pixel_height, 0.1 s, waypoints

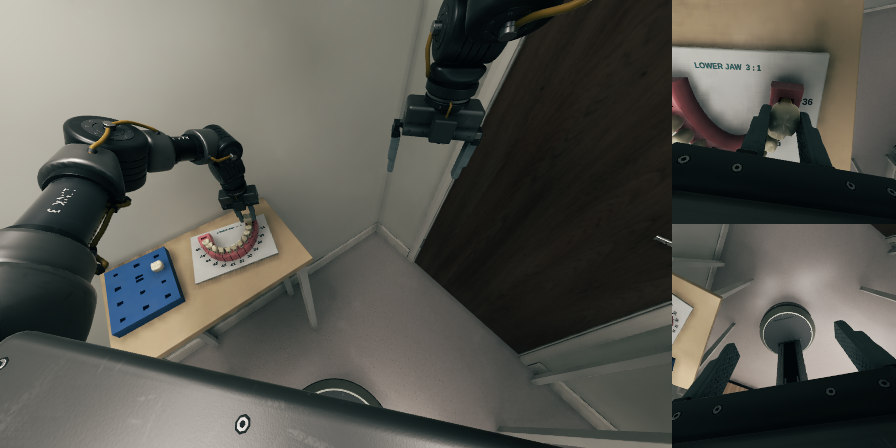R 166 280 371, 0 100 0, 98 0 -18, 110. L -307 621 543, -1 100 -1, 97 1 26, 30. Base. Camera 702, 0 77 64, 100 0 0

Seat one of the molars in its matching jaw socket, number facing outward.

R422167422 L247217075500500500498 B500500500
